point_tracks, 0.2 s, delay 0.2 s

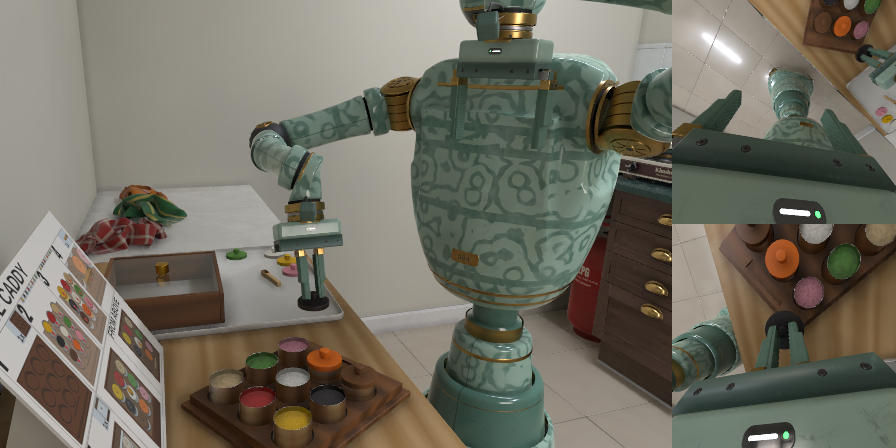R -39 116 902, 10 99 -4, -94 8 -33, 14. L 217 -122 713, -2 96 28, -70 -22 68, 110. Base. Camera 1296, 2 -96 -27
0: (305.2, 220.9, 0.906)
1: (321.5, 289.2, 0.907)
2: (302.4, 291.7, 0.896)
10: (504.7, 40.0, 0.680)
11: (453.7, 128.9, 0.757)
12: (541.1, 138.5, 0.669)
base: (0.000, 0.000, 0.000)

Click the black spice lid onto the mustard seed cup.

0: (316.8, 238.6, 0.811)
1: (325.0, 316.8, 0.805)
2: (312.0, 317.3, 0.802)
10: (504.9, 40.0, 0.680)
11: (453.8, 128.8, 0.758)
12: (541.2, 138.6, 0.670)
